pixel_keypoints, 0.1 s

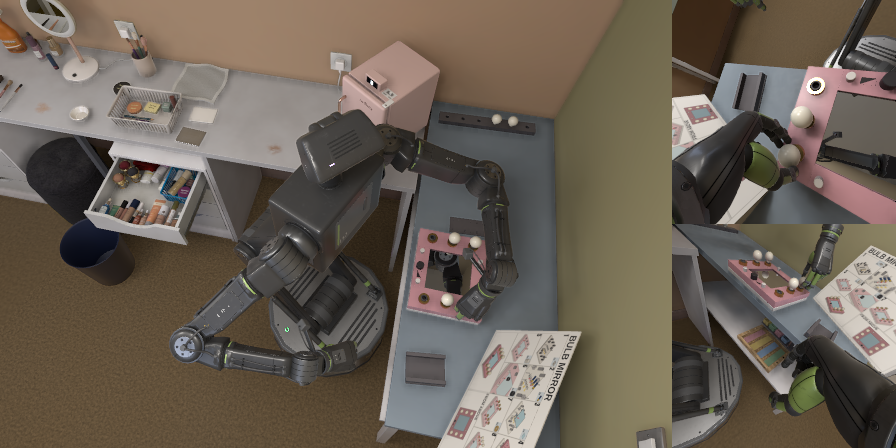R 14 364 1374, -3 24 97, 97 -21 8, 26, tips 15 18 124, 15 75 126, 6 43 74, -10 40 66, -21 39 59. L 401 241 1422, 29 26 92, 72 -69 -3, 35, tips 15 -21 124, 24 -70 125, 6 -71 125, -10 -43 56, -22 -42 51. Base. Camera 1441, 0 -49 -87

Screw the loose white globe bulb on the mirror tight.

R506687500497687500511682500t500500500i500500500m500500500r500500500l499500500 L636618495635604502628633497t500505500i500494500m500496500r500503504l501503503 B500500500
